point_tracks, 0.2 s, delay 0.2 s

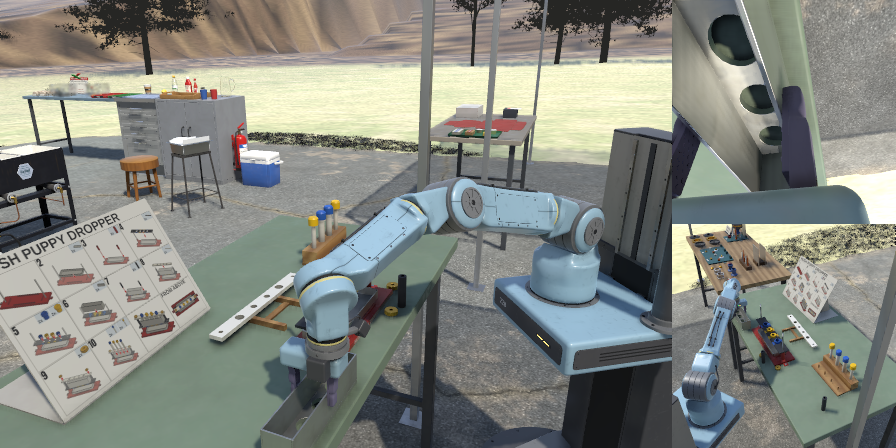R -11 281 840, 2 94 34, 91 12 -40, 56. Camera 596, -2 -94 -33
0: (325.7, 331.6, 0.800)
1: (307.4, 390.0, 0.855)
2: (349.3, 401.8, 0.825)

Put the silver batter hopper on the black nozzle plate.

0: (325.9, 317.1, 0.796)
1: (309.9, 377.3, 0.850)
2: (346.8, 387.3, 0.823)
